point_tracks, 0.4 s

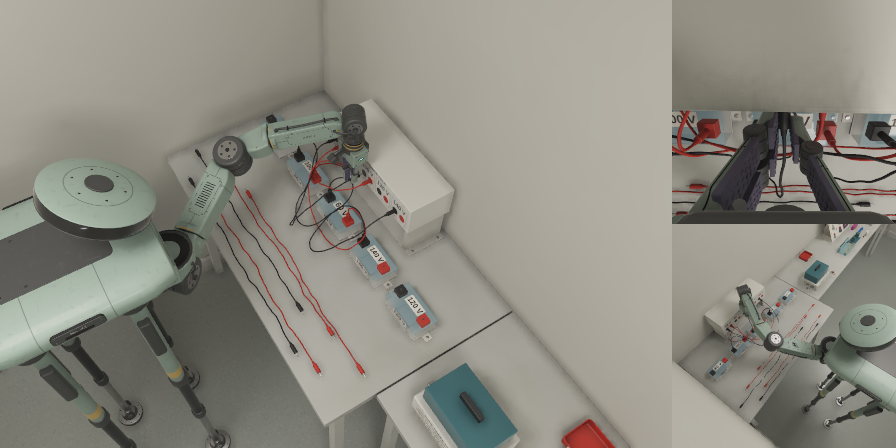R 51 -150 1928, 0 57 82, 53 69 -48, 10. Base. Camera 1669, 0 -57 -82
0: (352.2, 149.4, 1.830)
1: (348.6, 171.9, 1.936)
2: (353.9, 178.3, 1.921)
base: (0.000, 0.000, 0.000)

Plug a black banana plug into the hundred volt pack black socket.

0: (355.1, 148.0, 1.833)
1: (352.4, 171.7, 1.936)
2: (355.8, 175.9, 1.926)
